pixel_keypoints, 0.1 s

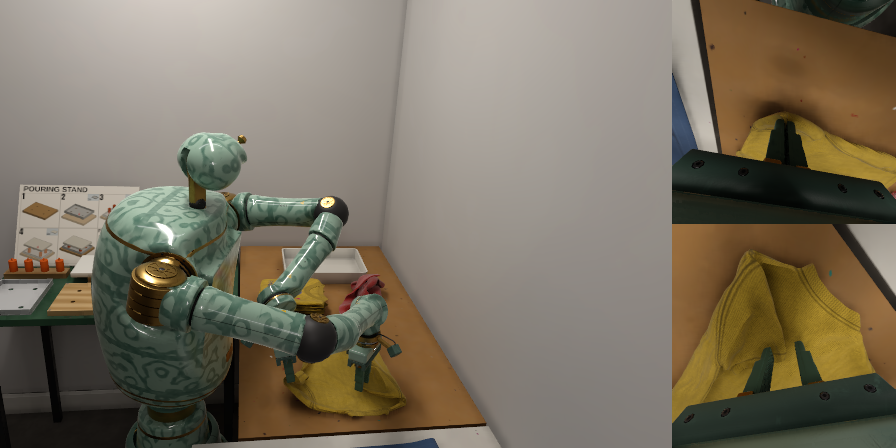R 67 407 1374, -6 94 34, -43 28 -86, 30. L -113 375 1318, 12 92 36, -14 -35 93, 2. Base. Camera 878, 7 -94 -34

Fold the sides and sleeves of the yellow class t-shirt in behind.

R531675505530729502522744501 L446663500453721497454728503 B500500500
